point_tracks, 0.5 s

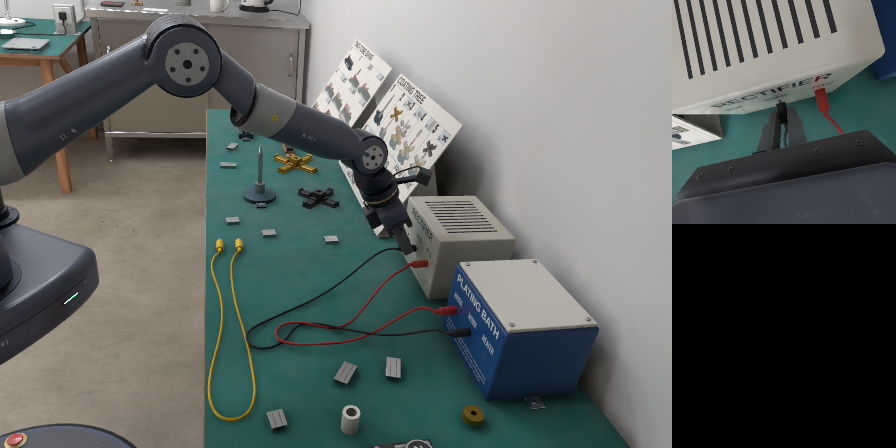R 134 41 1054, 40 74 54, 22 49 -84, 13. Base. Camera 604, 9 -87 -48
0: (382.4, 196.7, 0.989)
1: (401.2, 239.7, 1.068)
2: (406.8, 248.5, 1.041)
base: (0.000, 0.000, 0.000)

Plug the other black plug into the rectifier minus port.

0: (388.2, 196.2, 0.992)
1: (408.2, 240.4, 1.065)
2: (411.6, 245.7, 1.048)
